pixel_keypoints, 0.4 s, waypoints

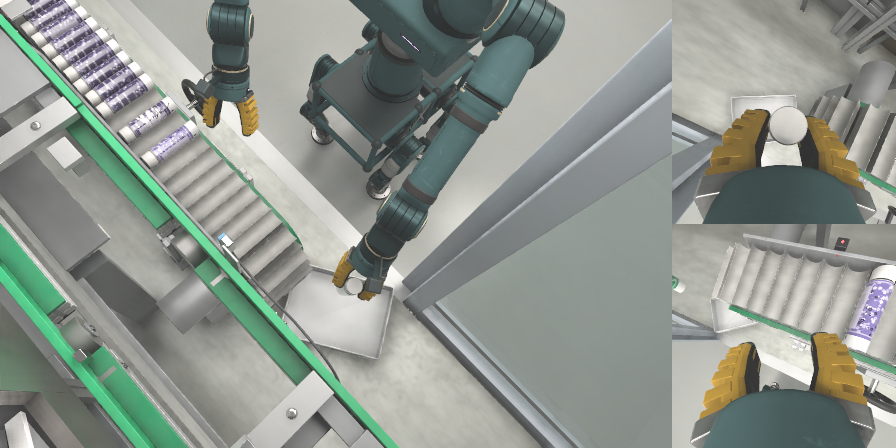R -209 -198 1053, -12 79 60, -96 -25 14, 54. L 33 115 1011, -39 65 65, -88 -47 -6, 31. Camera 1359, 10 -32 -94

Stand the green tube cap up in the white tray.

R352287486367365513342337515 L528576650498625634515639630
